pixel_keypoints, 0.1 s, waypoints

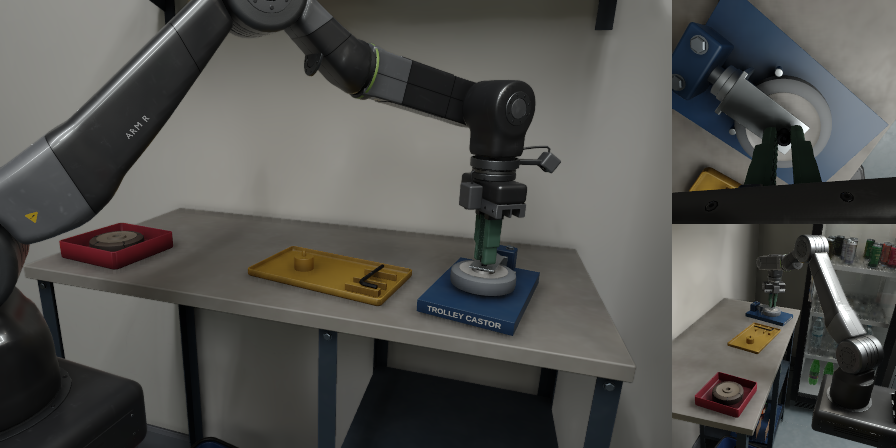R 234 47 744, -1 96 28, 23 27 -94, 12. Base. Camera 324, 2 -96 -27

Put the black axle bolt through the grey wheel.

R655432500647540497646548503 B500500500
